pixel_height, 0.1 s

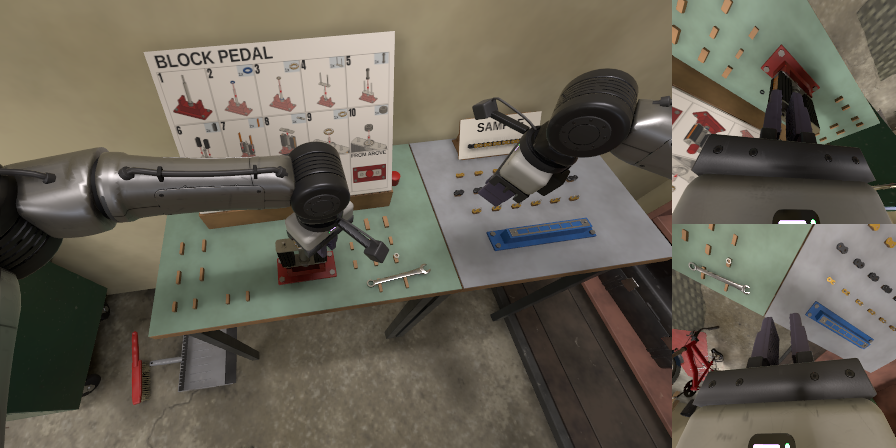R 267 401 296, -13 98 11, 64 0 77, 17. L -24 467 230, 0 100 0, -73 0 -69, 10. Base. Head -8 60. Camera 604, 0 87 50, 100 0 0

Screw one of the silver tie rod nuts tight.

R495189203 L321242137500500500515 B500500500
